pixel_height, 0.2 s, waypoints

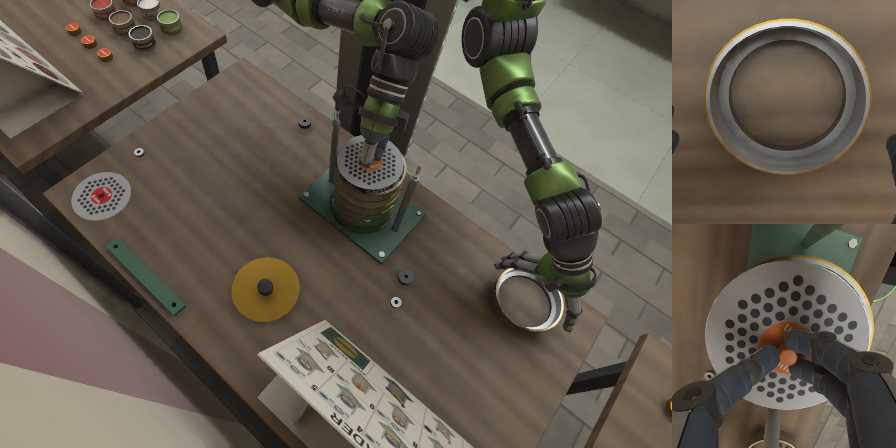R 102 643 480, -1 100 0, 38 0 93, 4, tips 0 -11 145, 12 9 147, -12 10 146. L 442 788 264, -1 100 0, 63 1 -78, 126, tips 0 85 139, 12 -84 141, -12 -84 141. Base. Camera 851, 5 89 46, 100 -6 0

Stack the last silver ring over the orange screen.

R372155204500499499496t500503499i500498499m500497499 L536293059500500499500t500501499i500500500m500499499 B500500500
